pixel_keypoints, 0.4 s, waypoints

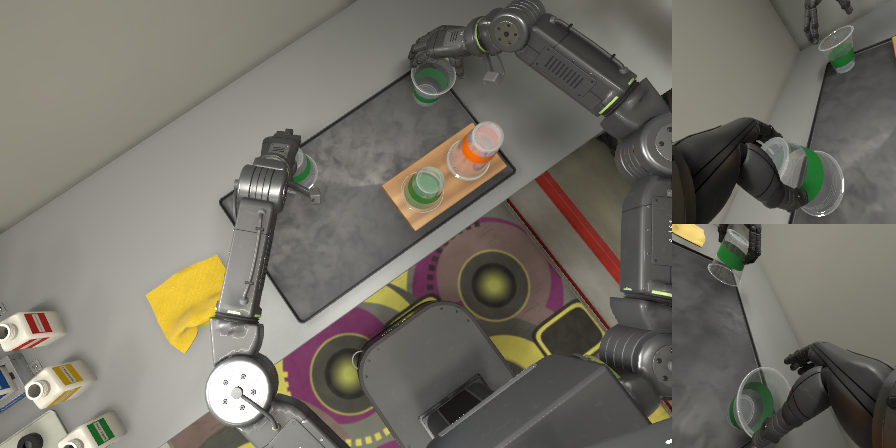R 200 -310 938, 2 16 99, -96 -28 7, 81, tips 13 -11 103, 18 89 104, 3 90 105, -11 90 103, -23 88 86. L -85 -120 915, 2 16 99, -12 98 -16, 57, tips 13 -5 104, 17 -74 105, 3 -75 105, -10 -69 102, -23 -70 92. Base. Camera 1025, -2 -16 -99

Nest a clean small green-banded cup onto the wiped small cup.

R612218500t500500500i500500500m500500500l500500500 L482356393483417408487368406t500493500i500503500m500502500r500501500l500500500 B500500500
